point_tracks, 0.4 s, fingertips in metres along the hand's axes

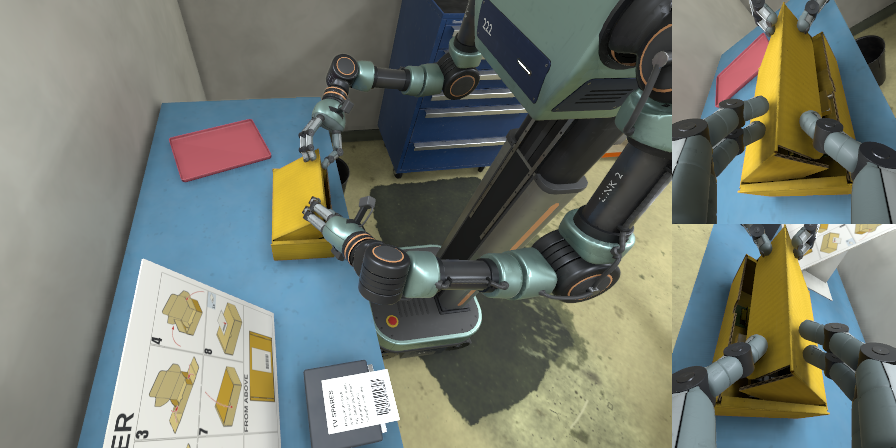R -43 -154 765, -25 95 -20, -75 -31 -58, 26, tips 0 -22 145, 12 20 146, -12 23 147. L -27 -27 673, -42 -44 80, 75 32 57, 26, tips 0 22 146, 12 -20 146, -12 -22 147. Base. Camera 662, 6 -59 -81
0: (329.5, 113.4, 0.788)
1: (324.5, 162.2, 0.778)
2: (309.2, 153.7, 0.751)
3 thumb: (0.000, -0.022, 0.145)
4 index: (0.012, 0.020, 0.146)
5 middle: (-0.012, 0.023, 0.147)
10: (348.3, 237.0, 0.577)
11: (330.5, 213.6, 0.686)
12: (313.6, 206.1, 0.660)
13 thumb: (0.000, 0.022, 0.146)
14 index: (0.012, -0.020, 0.146)
15 middle: (-0.012, -0.022, 0.147)
base: (0.000, 0.000, 0.000)

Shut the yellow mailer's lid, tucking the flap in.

0: (330.1, 115.9, 0.795)
1: (324.3, 163.9, 0.783)
2: (310.0, 155.4, 0.755)
3 thumb: (0.000, -0.021, 0.145)
4 index: (0.012, 0.021, 0.146)
5 middle: (-0.012, 0.020, 0.146)
10: (349.2, 239.2, 0.583)
11: (329.9, 215.0, 0.690)
12: (314.5, 207.7, 0.664)
13 thumb: (0.000, 0.021, 0.146)
14 index: (0.012, -0.019, 0.147)
15 middle: (-0.012, -0.020, 0.146)
